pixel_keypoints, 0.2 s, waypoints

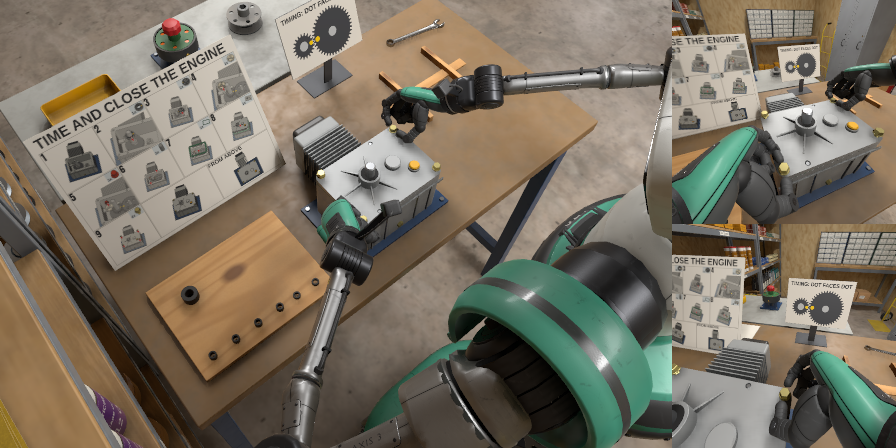R 114 -187 1179, -48 68 55, -54 -72 43, 11, tips 18 29 106, 18 66 108, 6 43 74, -10 40 66, -22 39 59. L 54 -2 1071, 46 12 88, 59 70 -41, 11, tips 17 -29 106, 17 -66 108, 7 -43 74, -9 -40 66, -21 -39 59. Base. Camera 1926, 0 -50 -87

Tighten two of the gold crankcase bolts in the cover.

R584287503561370500548354501t499499500i500500500m500500500r500500500l500500500 L502491498535507502521489502t500500500i500500501m500500500r500500500l500499500 B500500500
